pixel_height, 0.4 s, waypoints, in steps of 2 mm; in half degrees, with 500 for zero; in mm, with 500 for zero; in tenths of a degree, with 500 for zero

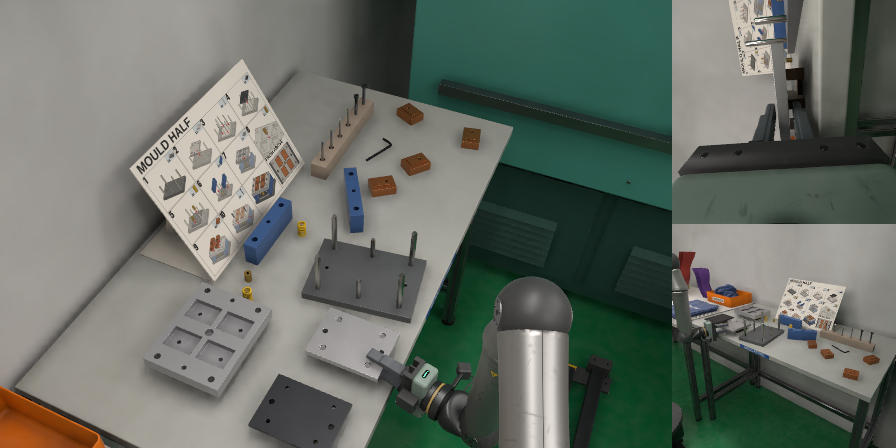R 68 1099 715, -80 0 60, 0 100 0, 22. Base. Camera 1991, 0 72 70, 100 0 0

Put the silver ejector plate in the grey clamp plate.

R366355446500500500497 B500500500
